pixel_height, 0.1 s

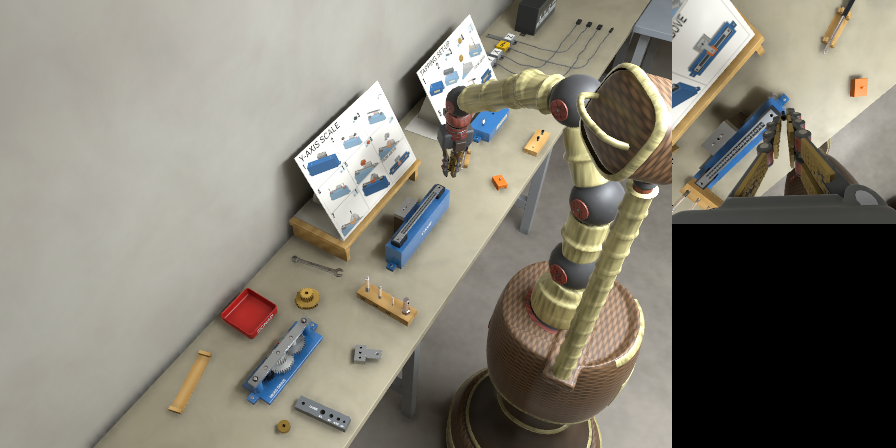R 262 1302 1353, -3 99 10, 98 1 22, 8. Base. Camera 1472, -5 75 66, 100 7 0

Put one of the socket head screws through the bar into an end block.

R441175159491485497492 B500500500
